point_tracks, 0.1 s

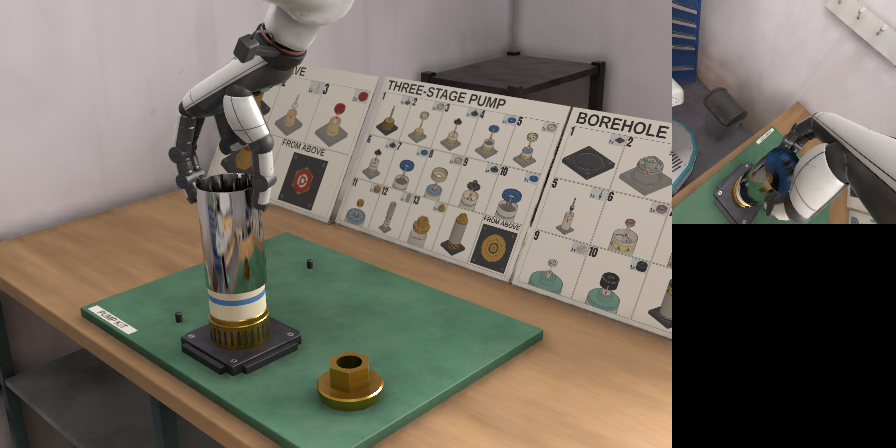R -140 -43 1098, 4 94 35, -85 -15 51, 77, tips 21 17 177, 34 115 178, 9 116 178, -14 60 80, -31 59 72. Base. Camera 594, -4 -93 -36
0: (219.1, 98.5, 1.056)
1: (257.6, 194.7, 1.074)
2: (198.7, 184.9, 1.123)
3: (0.021, 0.017, 0.177)
4: (0.034, 0.115, 0.178)
5: (0.009, 0.116, 0.178)
6: (-0.014, 0.060, 0.080)
7: (-0.031, 0.059, 0.072)
base: (0.000, 0.000, 0.000)

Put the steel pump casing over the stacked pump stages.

0: (220.0, 102.3, 1.058)
1: (252.8, 197.7, 1.079)
2: (203.0, 189.0, 1.121)
3: (0.022, 0.038, 0.175)
4: (0.033, 0.104, 0.177)
5: (0.009, 0.106, 0.176)
6: (-0.015, 0.060, 0.080)
7: (-0.030, 0.059, 0.072)
